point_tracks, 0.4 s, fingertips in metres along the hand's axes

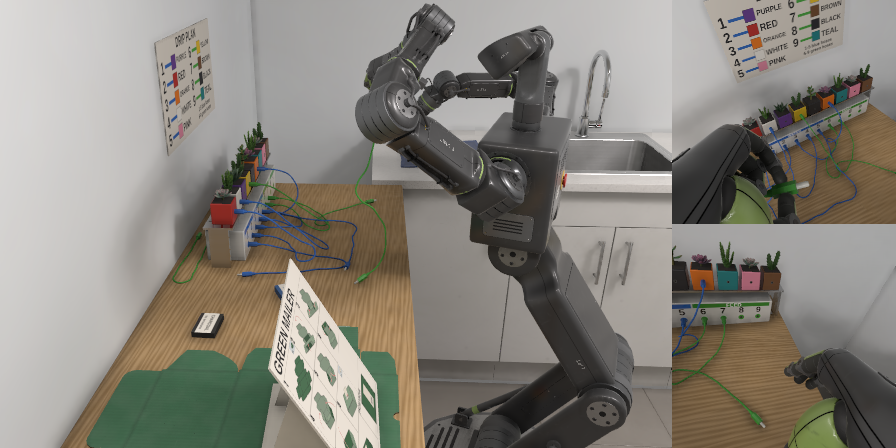R 178 -243 1903, -27 96 8, -77 -26 59, 96, tips 15 -12 123, 21 106 124, 4 106 125, -13 107 122, -28 104 102. L 115 -293 1463, 8 65 76, 99 6 -16, 2, tips 18 -34 106, 19 -57 107, 7 -45 63, -10 -43 56, -22 -42 51. Base. Camera 764, -1 -91 -41
0: (405.7, 102.4, 1.893)
1: (410.9, 145.2, 1.869)
2: (379.0, 138.0, 1.937)
3 thumb: (0.015, -0.012, 0.123)
4 index: (0.021, 0.106, 0.124)
5 middle: (0.004, 0.106, 0.125)
6 ring: (-0.013, 0.107, 0.122)
7 little: (-0.028, 0.104, 0.102)
10: (383.8, 51.1, 1.371)
11: (389.7, 95.7, 1.461)
12: (380.1, 95.4, 1.464)
13 thumb: (0.018, -0.034, 0.106)
14 index: (0.019, -0.057, 0.107)
15 middle: (0.007, -0.045, 0.063)
16 ring: (-0.010, -0.043, 0.056)
17 little: (-0.022, -0.042, 0.051)
base: (0.000, 0.000, 0.000)

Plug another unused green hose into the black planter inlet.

0: (405.8, 102.6, 1.898)
1: (410.9, 145.3, 1.873)
2: (379.1, 138.1, 1.941)
10: (384.1, 50.6, 1.376)
11: (389.5, 95.2, 1.466)
12: (380.9, 94.9, 1.469)
13 thumb: (0.018, -0.037, 0.104)
14 index: (0.020, -0.053, 0.105)
15 middle: (0.007, -0.044, 0.063)
base: (0.020, -0.070, -0.024)
